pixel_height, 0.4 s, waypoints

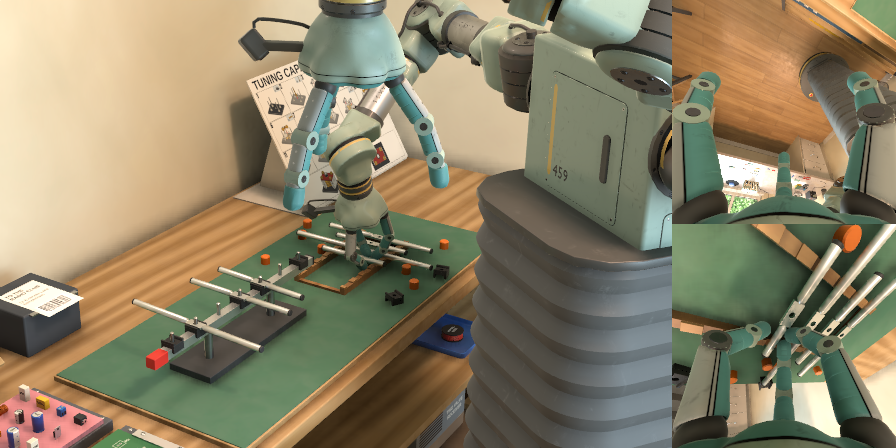R 69 868 1849, 18 94 28, 50 -33 80, 15, tips 0 -26 147, 8 5 147, -9 5 147. L 17 371 975, 0 100 0, -38 0 92, 142, tips 0 82 147, 71 -41 147, -71 -41 147. Base. Camera 906, 0 40 92, 100 -1 0

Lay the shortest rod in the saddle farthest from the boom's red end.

R368253038500500500493t500507501i498499500m502499500 L349168535500500500500 B500500500
